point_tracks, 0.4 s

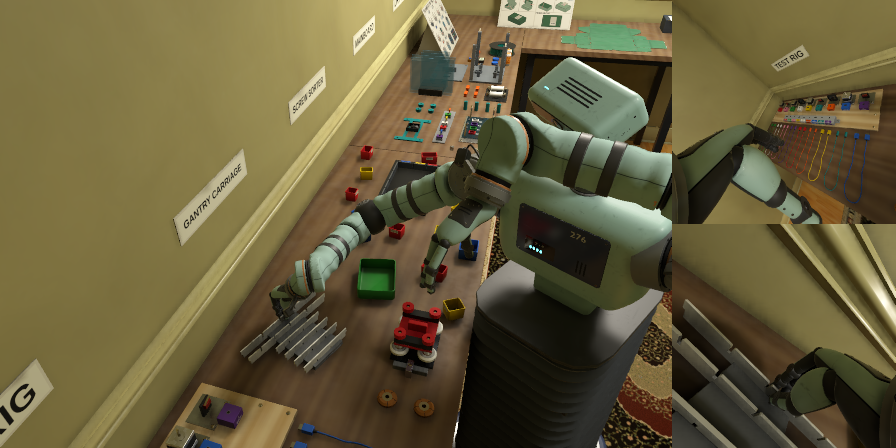R -130 230 1315, 5 80 59, -76 -35 55, 0, tips 13 34 105, 21 44 106, 5 45 105. L 168 65 778, 5 80 59, 75 -42 51, 81, tips 13 10 103, 18 -89 104, 3 -90 105. Base. Camera 985, -4 -80 -59
0: (277.7, 278.9, 1.243)
1: (286.1, 315.9, 1.309)
2: (280.5, 312.3, 1.320)
3: (0.013, 0.034, 0.105)
4: (0.021, 0.044, 0.106)
5: (0.005, 0.045, 0.105)
10: (454.9, 199.8, 0.707)
11: (468.5, 251.5, 0.804)
12: (425.6, 282.9, 0.752)
13: (0.013, 0.010, 0.103)
14: (0.018, -0.089, 0.104)
15: (0.003, -0.090, 0.105)
base: (0.000, 0.000, 0.000)

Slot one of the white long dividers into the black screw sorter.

0: (276.7, 263.9, 1.216)
1: (285.3, 302.4, 1.282)
2: (279.5, 299.0, 1.292)
3: (0.014, 0.045, 0.101)
4: (0.018, 0.037, 0.104)
5: (0.005, 0.041, 0.103)
10: (455.0, 199.8, 0.707)
11: (468.5, 251.5, 0.804)
12: (425.6, 282.8, 0.752)
